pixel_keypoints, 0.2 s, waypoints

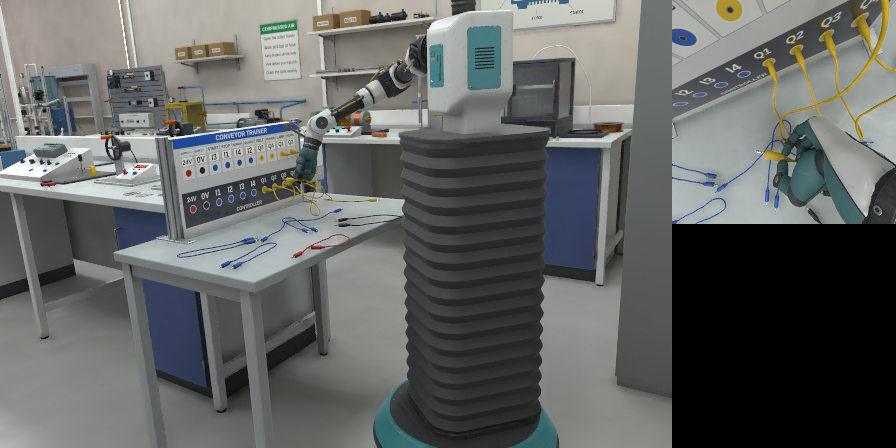R -146 -149 1994, -23 74 -63, -17 61 78, 1, tips 18 35 106, 19 56 108, 7 45 62, -10 43 56, -22 42 51. Base. Camera 1256, -6 -97 -25

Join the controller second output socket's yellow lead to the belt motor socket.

R462387484449424493449426490t500508497i501493496m500499501r500500500l500500500 B500500500
